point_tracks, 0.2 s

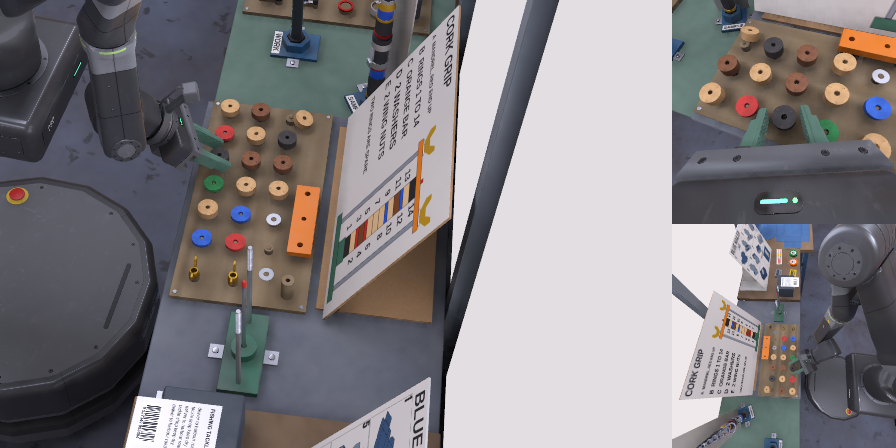R -194 -116 1811, 63 29 72, 30 77 -57, 42. Base. Camera 1402, 7 -61 -79
0: (163.3, 127.1, 1.724)
1: (212.8, 139.0, 1.828)
2: (221.7, 166.4, 1.793)
base: (0.000, 0.000, 0.000)

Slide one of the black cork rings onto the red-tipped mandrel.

0: (163.3, 127.0, 1.724)
1: (213.9, 142.3, 1.824)
2: (220.7, 163.0, 1.797)
